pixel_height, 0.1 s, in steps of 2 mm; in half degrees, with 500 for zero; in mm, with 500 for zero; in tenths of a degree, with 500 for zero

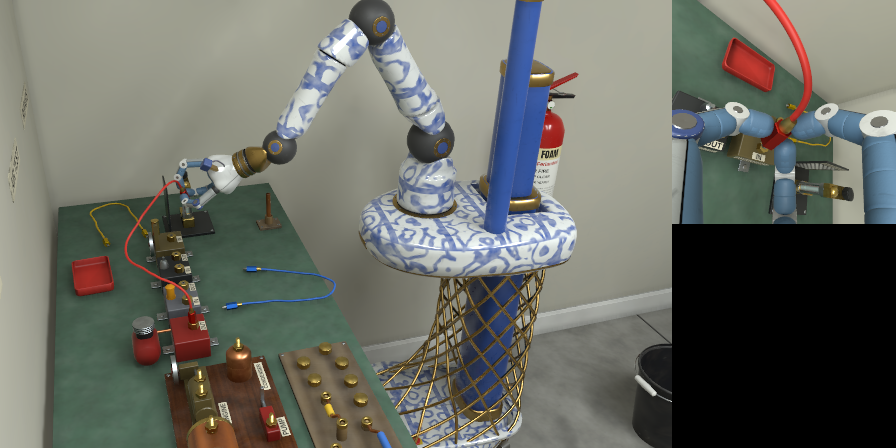R -328 709 1414, -88 47 2, -15 -32 93, 15, tips 0 -18 132, 13 7 131, -12 8 131. Base. Camera 1750, 1 48 88, 100 -2 0

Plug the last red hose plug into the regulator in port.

R177211500492514510485t500506497i499496498m500495499 B500500500
